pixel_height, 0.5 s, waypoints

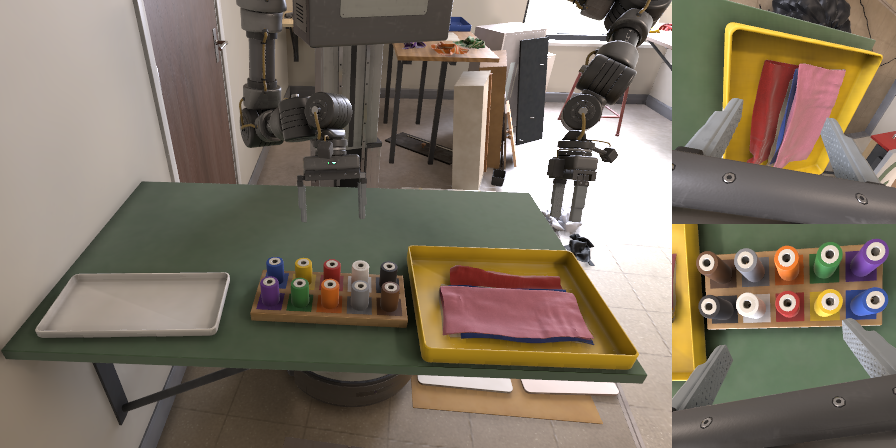R 1 500 785, 5 91 -42, -99 0 -13, 110. L 495 506 808, -7 90 -44, -4 -44 -90, 79. Base. Camera 664, 1 55 83, 100 -1 0

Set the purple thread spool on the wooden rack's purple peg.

R332213164 L558193178500500500531 B500500500
